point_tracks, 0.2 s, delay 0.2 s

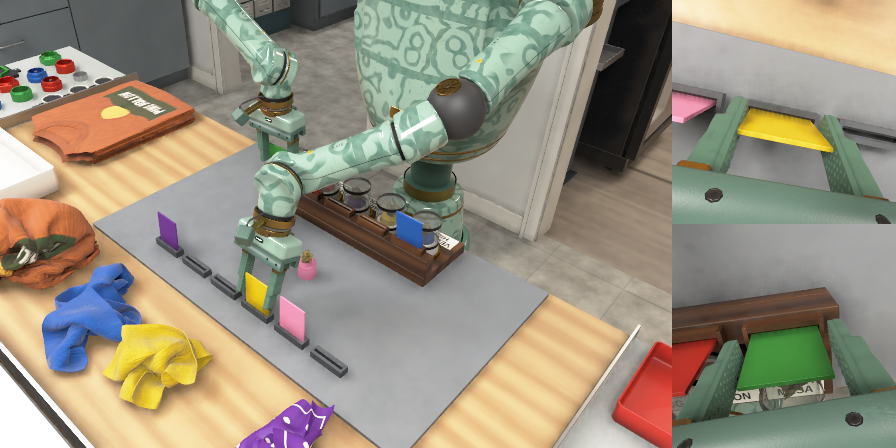R -120 -132 1287, -2 79 62, -80 -38 46, 66. L -137 118 1055, -25 90 35, -75 -41 52, 56. Base. Camera 1646, 2 -79 -61
0: (275.4, 108.2, 1.212)
1: (293.4, 166.9, 1.267)
2: (262.4, 153.1, 1.306)
10: (270.4, 228.8, 1.013)
11: (240.7, 281.4, 1.075)
12: (270.7, 302.1, 1.036)
base: (0.000, 0.000, 0.000)

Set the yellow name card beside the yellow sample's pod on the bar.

0: (275.2, 100.1, 1.201)
1: (293.4, 159.6, 1.255)
2: (262.0, 146.0, 1.295)
10: (274.4, 200.9, 0.987)
11: (244.8, 257.1, 1.048)
12: (273.6, 276.0, 1.011)
